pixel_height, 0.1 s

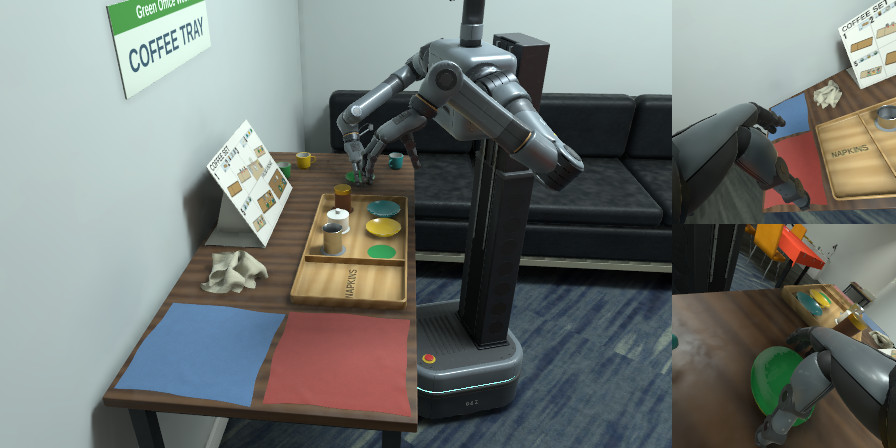R 83 855 1893, 6 100 0, 22 -1 -98, 96, tips 17 -23 116, 30 118 116, 6 118 118, -19 118 114. L 116 487 1133, 0 100 0, 98 0 20, 96, tips 17 13 122, 29 -106 123, 6 -107 125, -18 -107 121. Base. Camera 868, -1 49 87, 100 2 0

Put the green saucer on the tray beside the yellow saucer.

R361177010t500499499i500500500m500500500r500500500 L390165381 B500500500
